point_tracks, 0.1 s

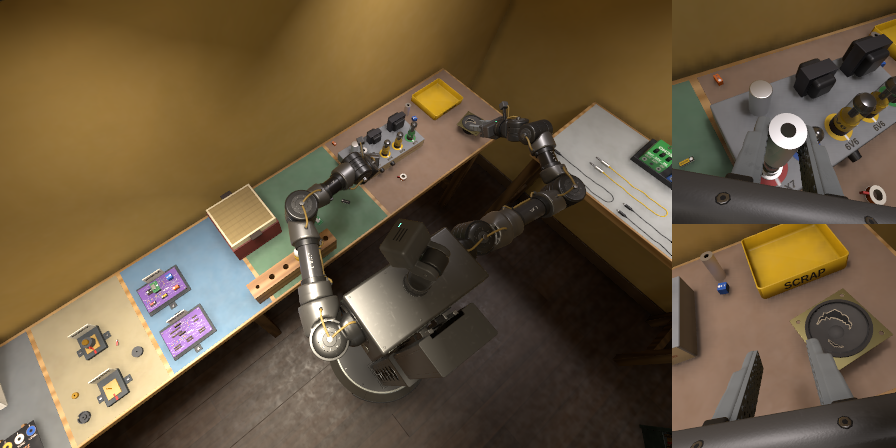R 596 -418 1452, -37 -34 87, 88 -43 21, 41. L 109 -283 1368, 5 -47 88, 100 6 -2, 27. Base. Camera 1279, 1 -42 -91
0: (498.3, 126.7, 1.348)
1: (470.4, 126.8, 1.446)
2: (481.9, 121.5, 1.458)
10: (363.0, 161.4, 1.263)
11: (368.2, 152.1, 1.368)
12: (356.4, 151.5, 1.369)
base: (0.000, 0.000, 0.000)

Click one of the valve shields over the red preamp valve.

0: (498.3, 126.7, 1.348)
1: (470.4, 126.8, 1.446)
2: (482.0, 121.5, 1.459)
10: (362.6, 165.0, 1.283)
11: (364.4, 155.5, 1.388)
12: (359.4, 155.2, 1.388)
